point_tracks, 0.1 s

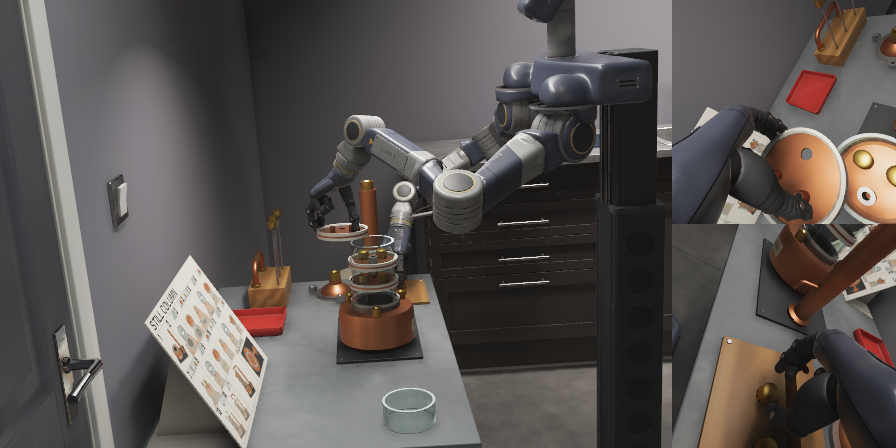R 179 148 2261, 6 98 20, -38 21 -90, 36, tips 15 22 124, 24 72 125, 6 72 125, -10 40 66, -22 39 59. L 2 3 1847, 14 97 20, 83 0 -56, 83, tips 15 2 125, 24 -97 126, 6 -96 126, -11 -43 56, -22 -42 51. Base. Camera 753, -8 -97 -24
0: (398.6, 234.3, 2.237)
1: (403.7, 274.5, 2.286)
2: (397.5, 279.9, 2.236)
3: (0.015, 0.022, 0.124)
4: (0.024, 0.072, 0.125)
5: (0.006, 0.072, 0.125)
6: (-0.010, 0.040, 0.066)
7: (-0.022, 0.039, 0.059)
10: (328.5, 171.6, 1.823)
11: (355.5, 224.4, 1.818)
12: (317.0, 224.4, 1.876)
13: (0.015, 0.002, 0.125)
14: (0.024, -0.097, 0.126)
15: (0.006, -0.096, 0.126)
16: (-0.011, -0.043, 0.056)
17: (-0.022, -0.042, 0.051)
base: (0.000, 0.000, 0.000)

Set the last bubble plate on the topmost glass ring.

0: (398.6, 234.2, 2.237)
1: (403.7, 274.4, 2.286)
2: (397.5, 279.8, 2.235)
4: (0.023, 0.072, 0.125)
7: (-0.021, 0.039, 0.058)
10: (345.6, 162.5, 1.846)
11: (369.5, 214.7, 1.843)
12: (337.1, 215.0, 1.895)
13: (0.015, -0.014, 0.127)
14: (0.023, -0.090, 0.128)
15: (0.006, -0.086, 0.125)
16: (-0.010, -0.043, 0.056)
17: (-0.021, -0.041, 0.051)
